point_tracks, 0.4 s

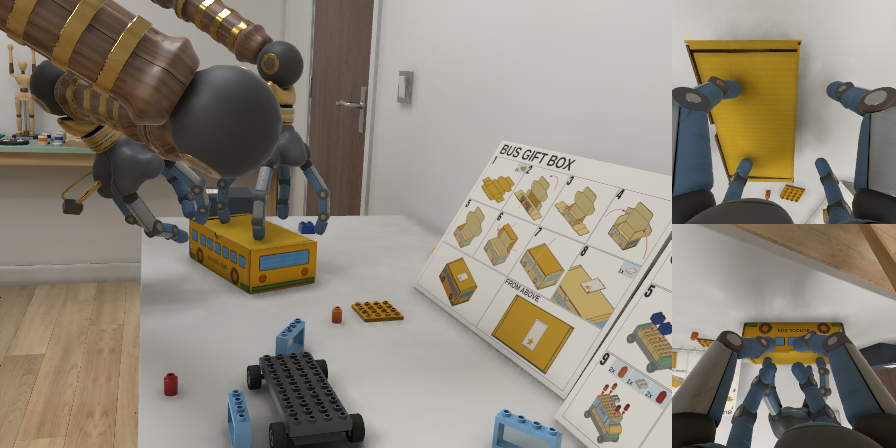R -253 -4 1082, 49 68 55, 5 -65 76, 40, tips 0 -29 179, 30 0 179, 0 30 179, -30 0 179. L -119 -7 1213, -7 97 22, 15 -20 97, 160, tips 0 90 179, 90 1 178, 0 -90 178, -89 0 179. Base. Camera 371, 6 -97 -23
0: (135.0, 168.3, 1.015)
1: (178.3, 232.6, 1.059)
2: (186.3, 209.3, 1.104)
3: (0.000, -0.029, 0.179)
4: (0.030, 0.000, 0.179)
5: (0.000, 0.030, 0.179)
6: (-0.030, 0.000, 0.179)
10: (274.6, 155.1, 1.187)
11: (282.3, 210.3, 1.300)
12: (258.3, 229.7, 1.126)
13: (0.000, 0.090, 0.179)
14: (0.090, 0.001, 0.178)
15: (0.000, -0.090, 0.178)
16: (-0.089, 0.000, 0.179)
base: (0.000, 0.000, 0.000)

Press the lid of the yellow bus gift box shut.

0: (136.9, 168.1, 1.016)
1: (179.6, 232.3, 1.060)
2: (187.4, 209.5, 1.105)
3: (0.000, -0.028, 0.179)
4: (0.029, 0.000, 0.179)
5: (0.000, 0.029, 0.178)
6: (-0.028, 0.000, 0.179)
10: (272.8, 148.7, 1.185)
11: (281.6, 203.9, 1.299)
12: (258.1, 223.7, 1.126)
13: (0.000, 0.089, 0.179)
14: (0.088, -0.001, 0.179)
15: (0.000, -0.088, 0.179)
